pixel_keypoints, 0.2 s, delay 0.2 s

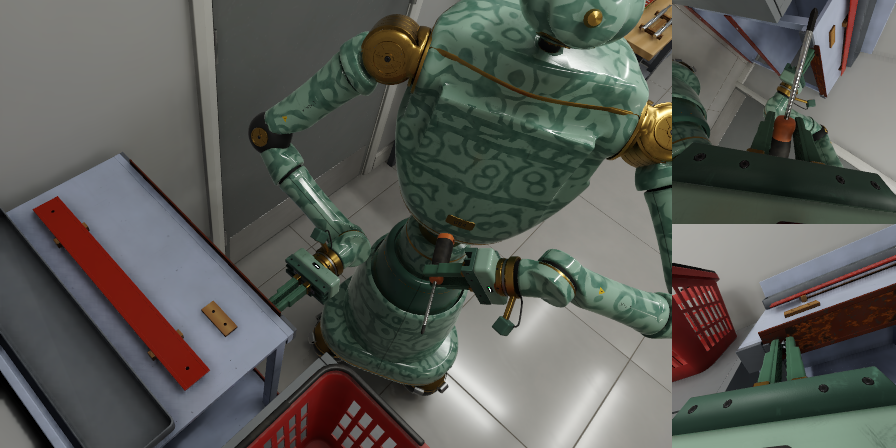R -115 155 1016, -70 53 -49, -72 -56 42, 8. L 177 94 953, -82 4 56, -47 -60 -65, 26. Base. Camera 1838, 14 -57 -81

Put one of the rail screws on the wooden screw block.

R484564499443624508437611489 L662578500595572509599580491 B500500500
